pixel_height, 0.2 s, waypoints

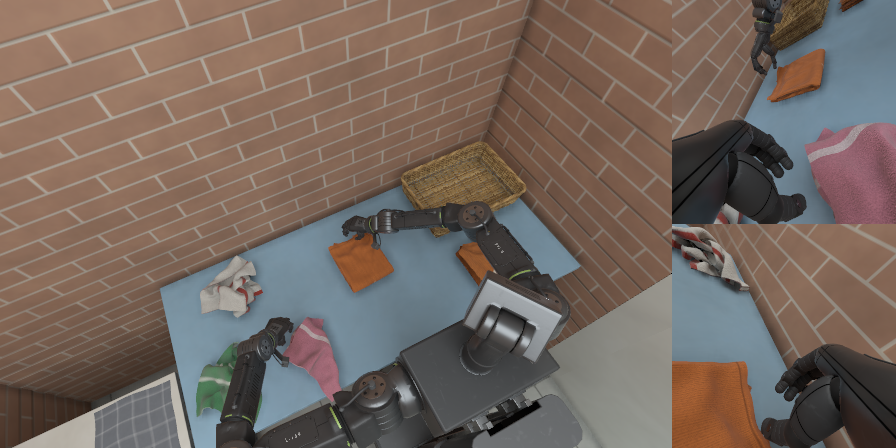R -32 1244 711, -20 98 8, -90 -21 38, 27, tips 13 20 104, 17 59 105, 4 59 105, -10 60 102, -23 61 92. L -242 1185 329, 0 100 0, -35 0 -94, 26, tips 13 -20 104, 18 -58 105, 3 -59 105, -11 -59 102, -24 -60 92. Base. Camera 1328, -6 85 52, 100 7 0

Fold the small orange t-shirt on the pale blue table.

R354238089499478496501t500500500i500500500m500500500r500500500l500500500 L285335143500500500501t500500500i500500500m500500500l500500500 B500500500
